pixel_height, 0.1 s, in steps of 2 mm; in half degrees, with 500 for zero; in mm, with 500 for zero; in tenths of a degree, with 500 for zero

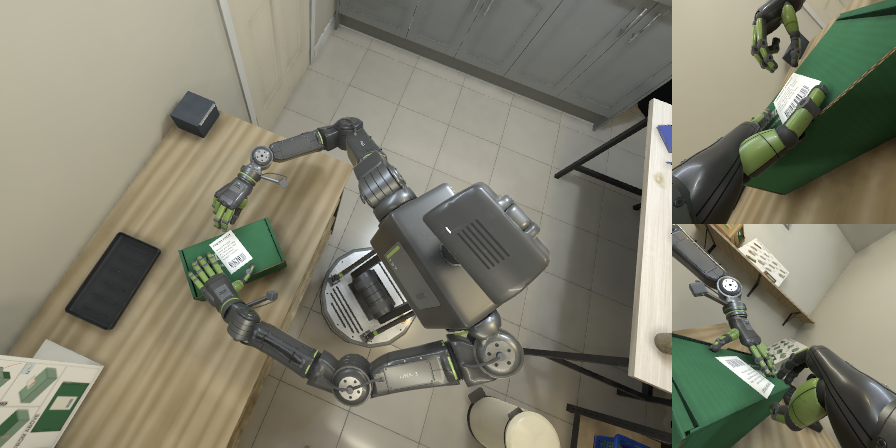R -248 913 298, -36 71 -61, -36 -70 -61, 34, tips 15 22 124, 24 71 125, 6 71 126, -10 40 67, -21 39 60. L -268 984 117, -36 93 6, 51 25 -82, 78, tips 114 -58 46, 29 -149 90, 3 -154 101, -18 -145 97, -40 -123 85. Base. Camera 1885, 8 94 32, 100 -9 0

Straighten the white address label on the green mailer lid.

R226223485500500500501t500500500i500501501m500500500r500500500l500500500 L220288445495500502504t500507511i500498496m502506507r500500500l500500500 B500500500
